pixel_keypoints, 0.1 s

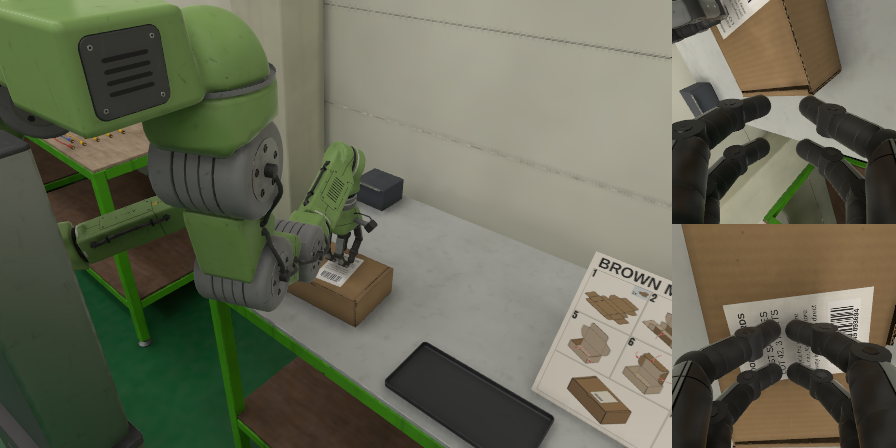R 15 81 1194, 0 84 54, -60 43 -67, 3, tips 19 -9 146, 18 9 146, -18 9 146, -18 -9 147. L -162 43 1140, 42 33 85, -70 71 8, 19, tips 19 18 146, 18 -17 146, -18 -19 147, -18 18 146. Base. Camera 1614, 0 -84 -54

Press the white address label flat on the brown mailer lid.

R504490498507548500500557496t500500500i500500500m500500500r500500500 L392493507416528507428511506t500501500i500499501m500500500r500500500 B500500500
